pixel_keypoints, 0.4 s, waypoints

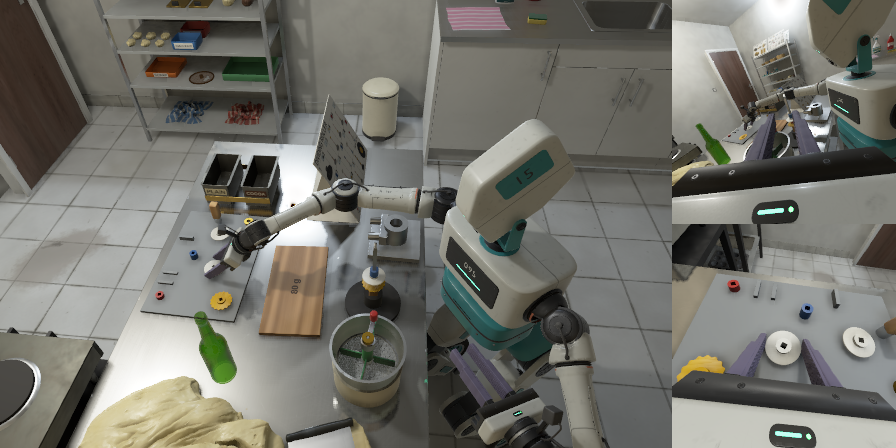R -398 136 1527, -66 43 61, 17 -71 68, 65. L 262 265 958, -39 -60 69, 91 -17 37, 32. Base. Camera 1210, -3 -69 -72

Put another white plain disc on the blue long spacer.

R397520476374561473379534470 L664769500637687500616698500 B500500500
